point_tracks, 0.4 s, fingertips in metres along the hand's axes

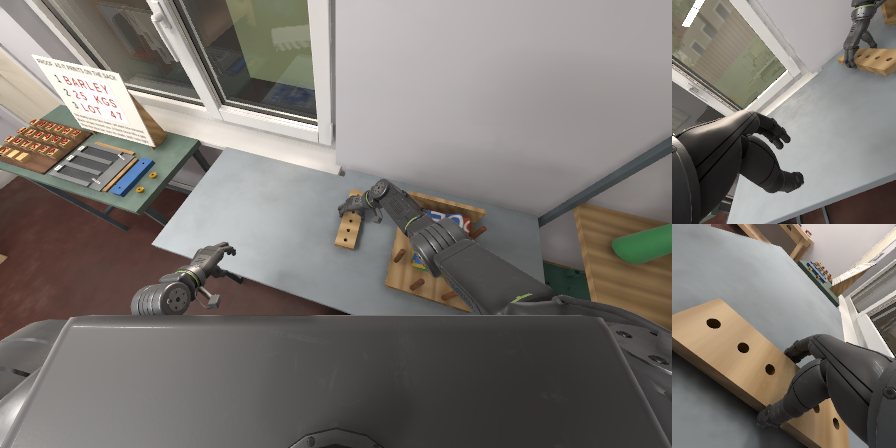R 60 -27 857, -1 47 88, -96 -24 12, 66, tips 12 -3 105, 20 76 105, 5 76 105, -8 36 47, -18 35 42. L -300 107 622, 3 28 96, -14 95 -28, 40, tips 12 -13 104, 20 -66 105, 5 -66 105, -8 -34 55, -18 -33 50. Base. Head 0 62. Camera 760, 0 -47 -88
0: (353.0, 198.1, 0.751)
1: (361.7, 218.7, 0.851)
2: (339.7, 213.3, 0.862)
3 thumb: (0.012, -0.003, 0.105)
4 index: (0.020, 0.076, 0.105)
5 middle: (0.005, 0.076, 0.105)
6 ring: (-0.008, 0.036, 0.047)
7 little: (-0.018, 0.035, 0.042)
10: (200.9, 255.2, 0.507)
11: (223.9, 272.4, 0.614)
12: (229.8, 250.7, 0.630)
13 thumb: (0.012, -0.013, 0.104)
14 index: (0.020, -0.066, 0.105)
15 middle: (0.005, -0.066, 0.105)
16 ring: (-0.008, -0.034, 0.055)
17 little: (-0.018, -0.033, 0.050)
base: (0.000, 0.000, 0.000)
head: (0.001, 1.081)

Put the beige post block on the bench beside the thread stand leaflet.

0: (353.0, 197.9, 0.751)
1: (363.4, 219.0, 0.850)
2: (337.9, 212.7, 0.863)
3 thumb: (0.012, -0.010, 0.103)
4 index: (0.020, 0.087, 0.105)
5 middle: (0.005, 0.087, 0.105)
6 ring: (-0.008, 0.034, 0.049)
7 little: (-0.018, 0.034, 0.044)
13 thumb: (0.013, -0.012, 0.104)
14 index: (0.020, -0.065, 0.105)
15 middle: (0.005, -0.066, 0.106)
16 ring: (-0.008, -0.034, 0.056)
17 little: (-0.017, -0.033, 0.049)
